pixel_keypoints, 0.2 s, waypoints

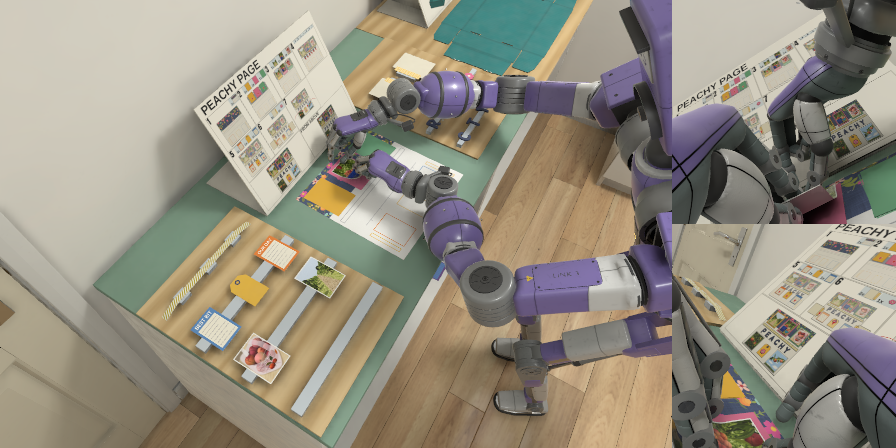R 5 -169 1243, -36 74 57, -89 -10 -44, 7, tips 16 31 124, 15 63 126, 6 44 75, -10 40 66. L 67 -137 1214, -57 5 82, 63 66 40, 0, tips 15 -38 125, 24 -51 126, 6 -52 125, -10 -41 60. Base. Camera 947, 0 -57 -82

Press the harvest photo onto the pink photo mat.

R519342502507403504495400501t499498501i500501500m500500500r500500500 L558406500t500502500i500500500m500499500r500500500 B500500500
